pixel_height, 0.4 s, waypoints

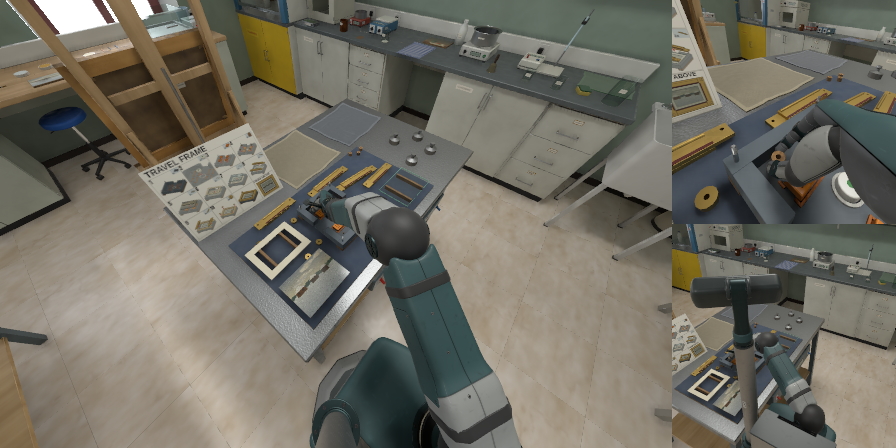R -92 709 584, -55 82 16, 28 0 96, 5, tips 15 32 124, 16 60 126, 7 44 63. Base. Head 41 55. Camera 771, 0 82 57, 100 0 0

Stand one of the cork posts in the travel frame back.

R313206058500499499495t500508498i501492498m500500500 B500500500 E500500
